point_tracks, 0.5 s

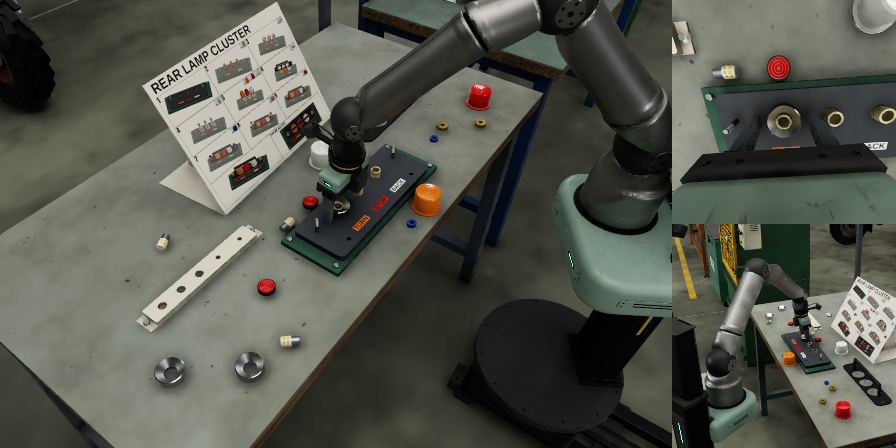R 5 -39 1095, -10 63 77, 57 -59 57, 66. Base. Camera 810, 1 -69 -73
0: (344.3, 161.7, 1.003)
1: (325.1, 216.4, 1.070)
2: (349.2, 192.2, 1.119)
base: (0.000, 0.000, 0.000)

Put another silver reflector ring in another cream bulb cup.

0: (335.8, 149.2, 0.952)
1: (317.0, 207.6, 1.020)
2: (346.4, 184.8, 1.065)
